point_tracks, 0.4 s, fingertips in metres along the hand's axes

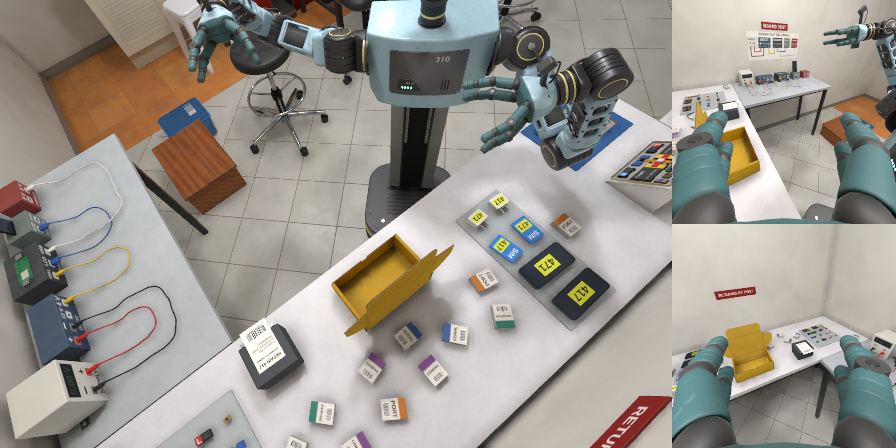R -239 -349 742, 25 93 -27, -96 27 6, 112, tips 19 -66 131, 19 66 131, -19 66 131, -19 -66 131. L 284 -216 686, -93 25 28, -12 -91 40, 112, tips 19 66 131, 19 -66 131, -19 -66 131, -19 66 131. Base. Camera 962, -13 -43 -89
0: (215.8, 18.7, 0.774)
1: (253.0, 52.2, 0.738)
2: (195.7, 70.6, 0.746)
3 thumb: (0.019, -0.066, 0.131)
4 index: (0.019, 0.066, 0.131)
5 middle: (-0.019, 0.066, 0.131)
6 ring: (-0.019, -0.066, 0.131)
10: (543.0, 93.4, 0.652)
11: (468.0, 90.0, 0.713)
12: (487.0, 141.4, 0.659)
13 thumb: (0.019, 0.066, 0.131)
14 index: (0.019, -0.066, 0.131)
15 middle: (-0.019, -0.066, 0.131)
16 ring: (-0.019, 0.066, 0.131)
base: (0.000, 0.000, 0.000)

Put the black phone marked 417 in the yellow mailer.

0: (215.8, 18.1, 0.775)
1: (253.0, 51.5, 0.738)
2: (195.7, 69.8, 0.746)
10: (542.9, 92.5, 0.653)
11: (467.8, 89.2, 0.713)
12: (486.9, 140.4, 0.659)
base: (0.021, 0.015, -0.079)
